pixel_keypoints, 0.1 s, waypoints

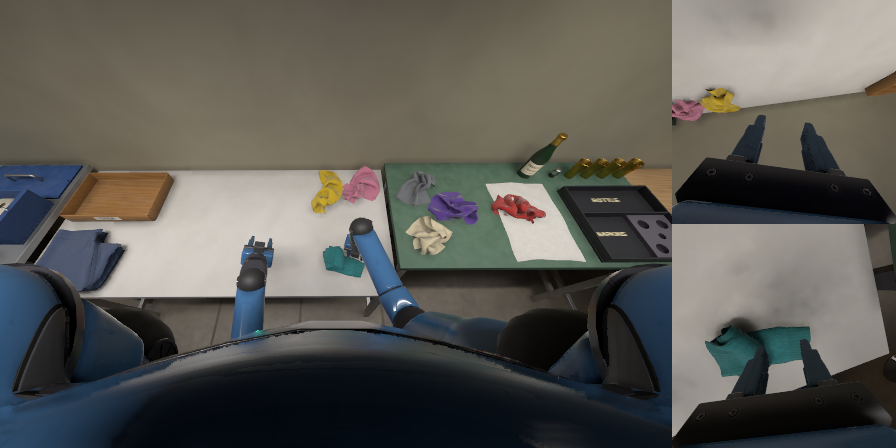R 82 128 925, 0 50 87, 96 26 -14, 45. L -273 65 819, -18 -42 89, -95 -16 -27, 50. Base. Head 0 60. Camera 950, 0 -50 -87

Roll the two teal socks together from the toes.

R524535511514550508529557508 L421553500 B500500500
